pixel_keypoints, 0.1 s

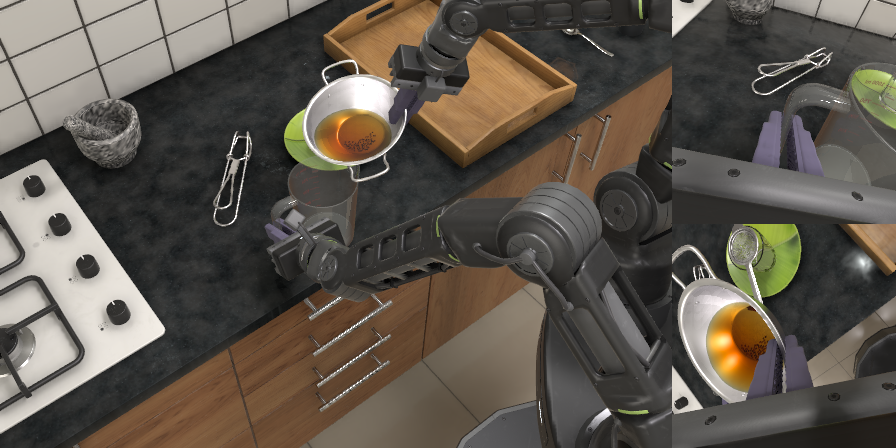R 105 -180 1269, -30 45 84, 95 7 30, 7. L -101 9 1323, -46 -24 85, 83 -46 31, 10. Camera 1115, -3 -62 -78

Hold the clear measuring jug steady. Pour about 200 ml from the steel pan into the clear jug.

R592269499557334500568337498 L470535501445502499435510501
